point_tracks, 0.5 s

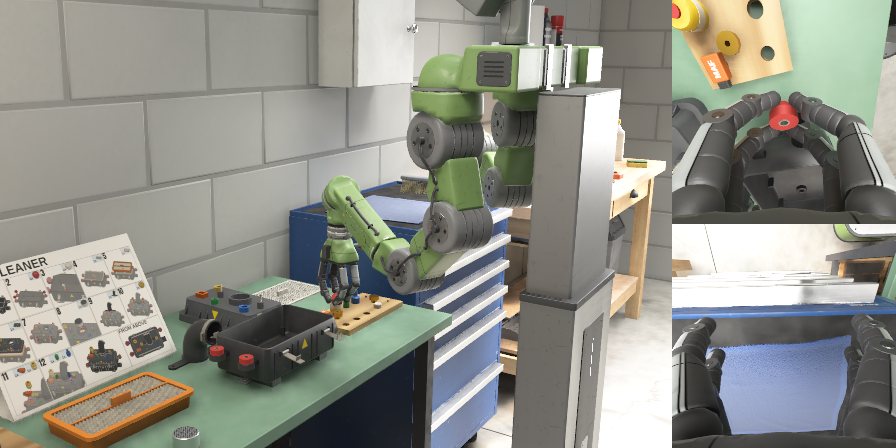R 352 -109 2328, 0 97 22, -56 18 -81, 126, tips 18 -74 147, 18 74 147, -18 74 147, -18 -74 147. L 5 178 1865, -3 98 20, 66 17 -73, 7, tips 18 12 147, 18 -11 146, -18 -12 147, -18 12 147. Base. Camera 1480, 1 -97 -23
0: (452.8, 147.4, 2.301)
1: (461.5, 183.5, 2.387)
2: (440.4, 190.5, 2.269)
3: (0.018, -0.074, 0.147)
4: (0.018, 0.074, 0.147)
5: (-0.018, 0.074, 0.147)
6: (-0.018, -0.074, 0.147)
10: (338.2, 248.1, 1.841)
11: (340.6, 297.6, 1.855)
12: (333.3, 294.9, 1.875)
13: (0.018, 0.012, 0.147)
14: (0.018, -0.011, 0.146)
15: (-0.018, -0.012, 0.147)
16: (-0.018, 0.012, 0.147)
base: (0.000, 0.000, 0.000)

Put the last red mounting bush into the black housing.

0: (452.8, 147.4, 2.301)
1: (461.6, 183.4, 2.387)
2: (440.4, 190.5, 2.269)
10: (359.6, 263.1, 1.817)
11: (363.2, 312.7, 1.834)
12: (355.4, 309.8, 1.854)
13: (0.018, 0.012, 0.146)
14: (0.018, -0.012, 0.146)
16: (-0.018, 0.012, 0.146)
